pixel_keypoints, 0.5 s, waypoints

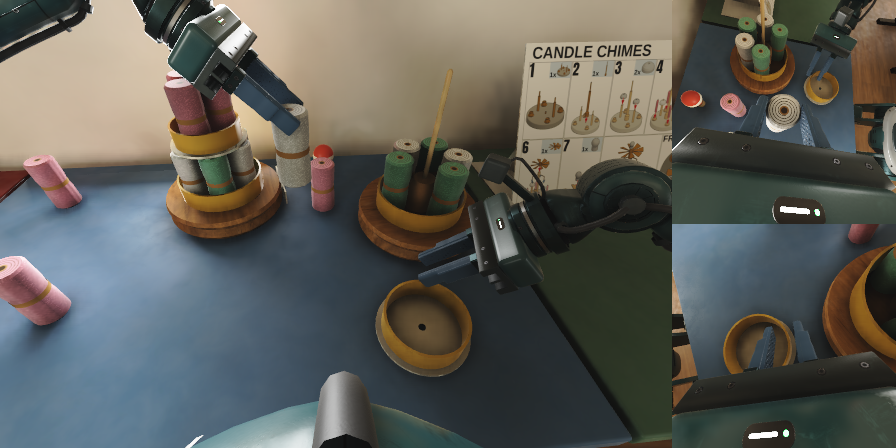R 128 59 410, -69 42 59, 20 -67 71, 26. L -56 -134 362, 70 51 49, 1 69 -73, 45. Base. Head 1 43. Camera 392, 0 -73 -68

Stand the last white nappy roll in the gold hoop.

R684510499 L519164579581309523585284506 B500500500
